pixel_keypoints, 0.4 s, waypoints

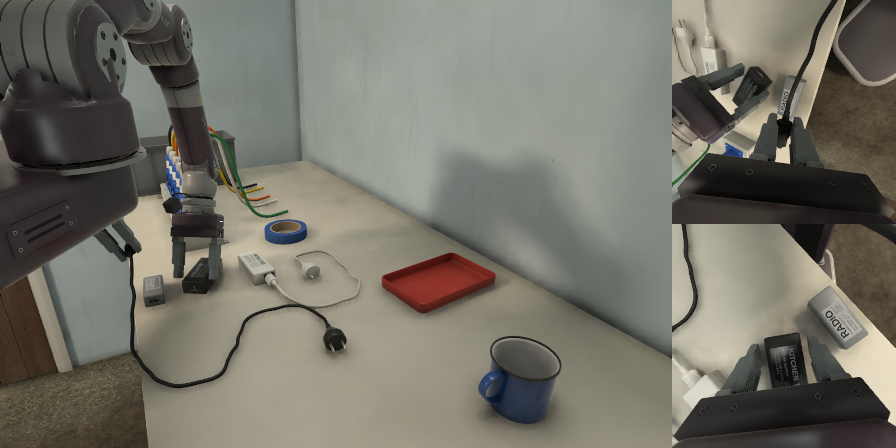R -289 101 890, -2 100 -5, -100 -2 8, 64. L -400 49 828, 35 74 58, -82 54 -19, 21. Camera 465, -1 -92 -38

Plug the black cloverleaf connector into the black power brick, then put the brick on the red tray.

R363495502380581503342579503 L250465500288541502297531497
